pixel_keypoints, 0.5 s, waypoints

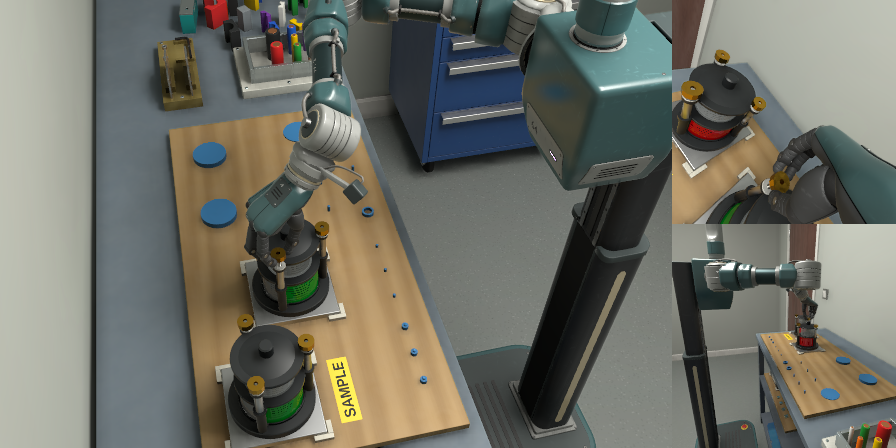R -93 46 1186, -2 67 74, -84 39 -37, 17, tips 15 30 124, 24 63 125, 6 62 125, -10 43 56, -22 41 51. Base. Camera 1088, 0 -68 -73

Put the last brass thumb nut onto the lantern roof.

R440472507449543504437551509t500513496i499495498m500492497r500500500l501499500 B500500500
